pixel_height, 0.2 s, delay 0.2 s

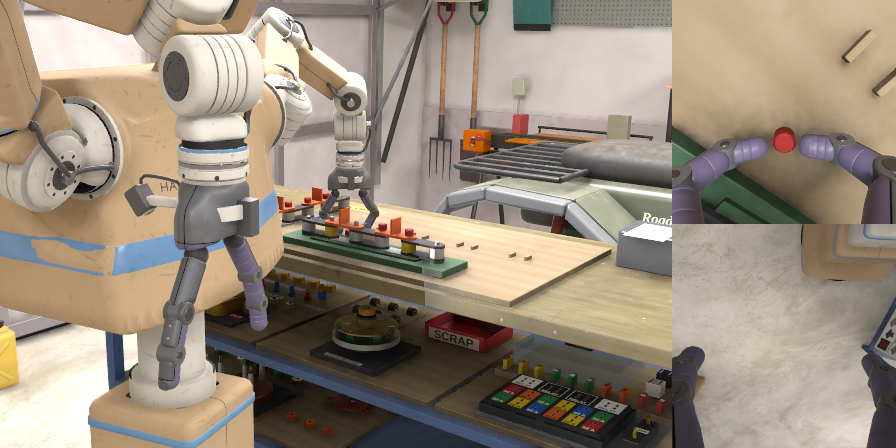R -103 281 703, 0 100 0, 41 0 91, 126, tips 0 -74 146, 0 74 147. L 31 452 1763, 0 100 0, 100 0 10, 22, tips 0 19 130, 0 -19 131. Base. Camera 469, 0 24 97, 100 -1 0

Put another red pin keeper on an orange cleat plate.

R217341188 L348235011500500500490t500497500i500506500
